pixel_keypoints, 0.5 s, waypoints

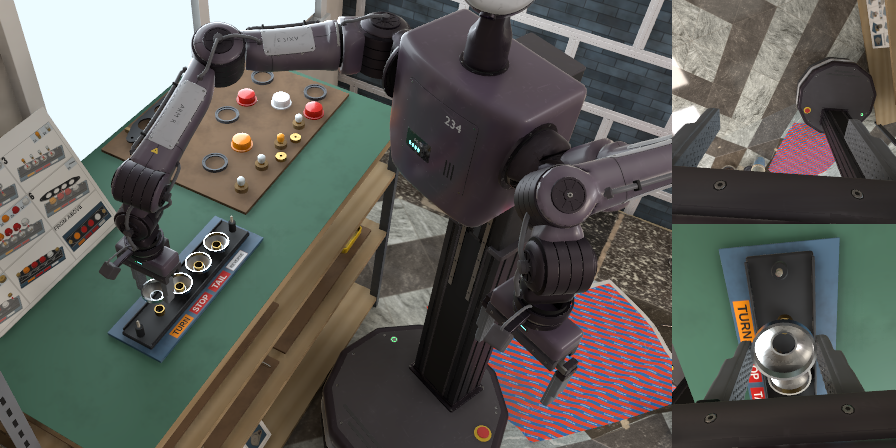R -348 126 1422, -5 68 74, -88 -38 29, 54. L 240 186 987, -5 67 74, -61 -61 51, 110. Base. Camera 1247, 5 -68 -74

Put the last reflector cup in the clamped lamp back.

R315553522336622521308601520 L700626500643655500714757500 B500500500
